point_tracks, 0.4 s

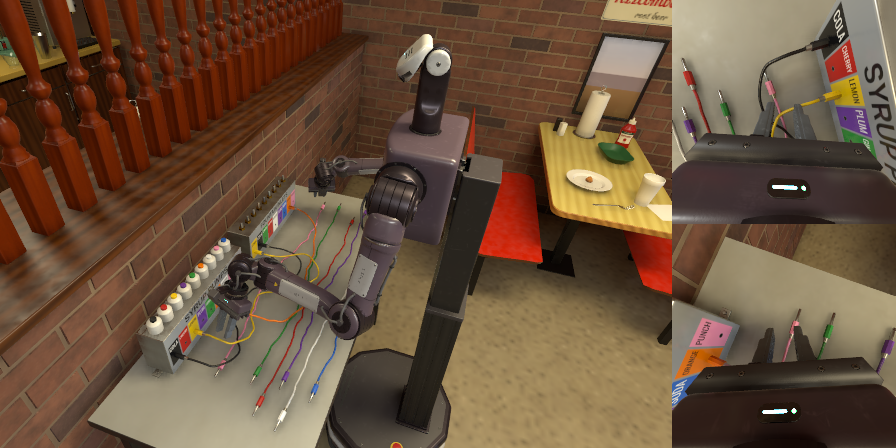R -72 -132 1848, -12 33 94, 99 -5 15, 27. L -328 311 1226, -31 91 27, -77 -41 48, 27. Base. Camera 1878, 5 -80 -60
0: (321.1, 181.5, 1.735)
1: (313.2, 193.2, 1.844)
2: (323.9, 192.8, 1.851)
10: (233.0, 294.0, 1.194)
11: (217.8, 325.4, 1.237)
12: (228.1, 333.8, 1.215)
base: (0.000, 0.000, 0.000)

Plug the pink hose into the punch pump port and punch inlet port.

0: (320.6, 182.4, 1.768)
1: (316.9, 195.1, 1.879)
2: (327.3, 196.2, 1.876)
10: (227.0, 307.4, 1.186)
11: (214.1, 342.5, 1.219)
12: (227.9, 348.0, 1.206)
